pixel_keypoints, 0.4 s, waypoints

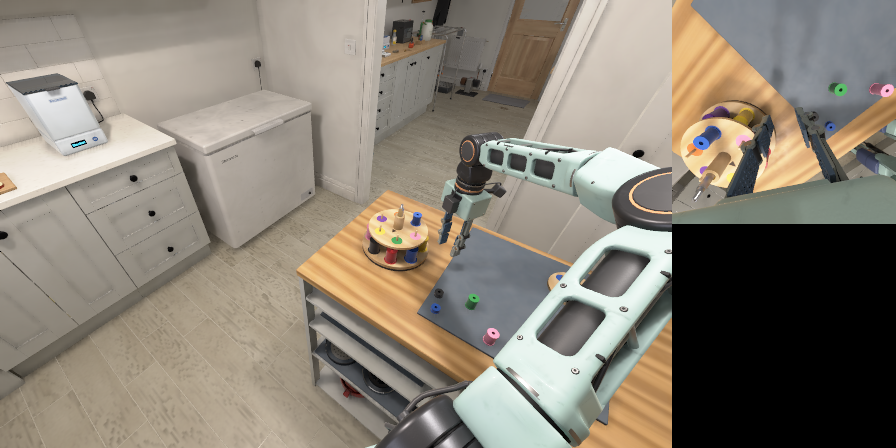R 313 53 812, 1 76 65, 38 60 -70, 41. Base. Camera 1582, 0 -76 -65

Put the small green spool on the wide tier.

R656548421630585427651608430 B500500500
